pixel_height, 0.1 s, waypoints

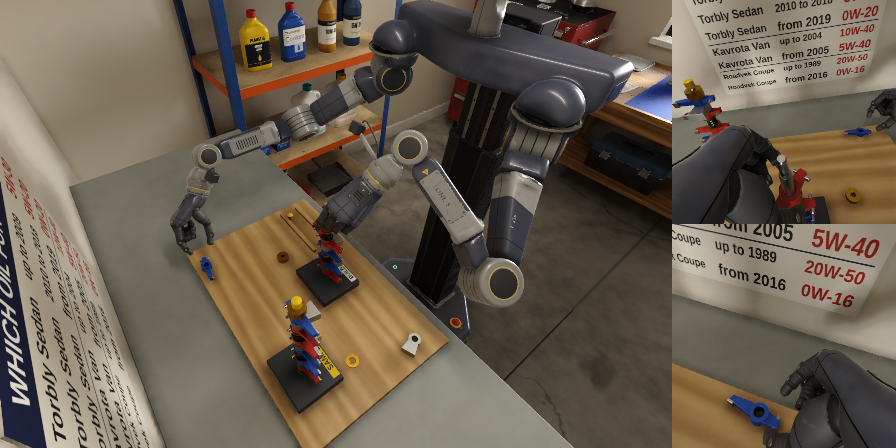R -355 733 628, 29 88 -37, -79 0 -61, 24, tips 15 19 124, 15 74 125, 6 43 74, -10 40 66, -22 40 59. L -10 563 562, -37 88 29, 62 0 78, 25, tips 15 -19 125, 15 -75 126, 7 -44 74, -10 -41 66, -22 -39 60. Base. Camera 808, 1 72 70, 100 -1 0

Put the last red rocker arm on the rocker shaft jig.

R198244075500500500501t500500500i500500500m500501499l500500500 L327222234500501500501t500500500m500500500r500500500l500500500 B500500500
